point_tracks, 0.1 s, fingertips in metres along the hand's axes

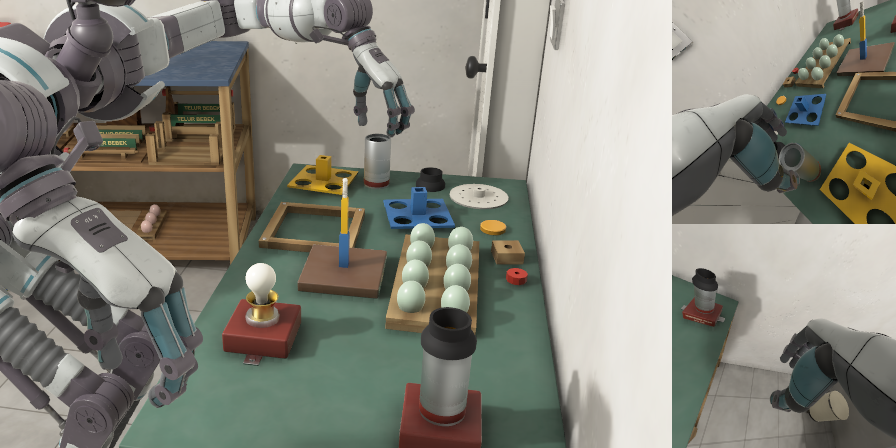R -186 133 685, -1 90 44, 86 23 -45, 56, tips 21 20 153, 30 96 155, 6 96 155. L 93 -222 1598, 0 89 45, -71 -32 63, 70, tips 21 -13 153, 30 -103 155, 5 -103 155. Camera 660, 1 -89 -45
0: (123.5, 252.3, 0.632)
1: (109.8, 351.0, 0.702)
2: (169.1, 376.6, 0.668)
3 thumb: (0.021, 0.020, 0.153)
4 index: (0.030, 0.096, 0.155)
5 middle: (0.006, 0.096, 0.155)
10: (378.6, 68.8, 1.545)
11: (362.2, 117.8, 1.627)
12: (392.5, 127.3, 1.570)
13 thumb: (0.021, -0.013, 0.153)
14 index: (0.030, -0.103, 0.155)
15 middle: (0.005, -0.103, 0.155)

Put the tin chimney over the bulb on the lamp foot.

0: (123.8, 252.2, 0.632)
1: (110.0, 350.9, 0.702)
2: (169.3, 376.4, 0.668)
5 middle: (0.006, 0.097, 0.155)
10: (378.3, 70.2, 1.545)
11: (362.0, 119.2, 1.627)
12: (392.2, 128.7, 1.570)
13 thumb: (0.022, -0.013, 0.153)
14 index: (0.029, -0.103, 0.155)
15 middle: (0.006, -0.103, 0.155)
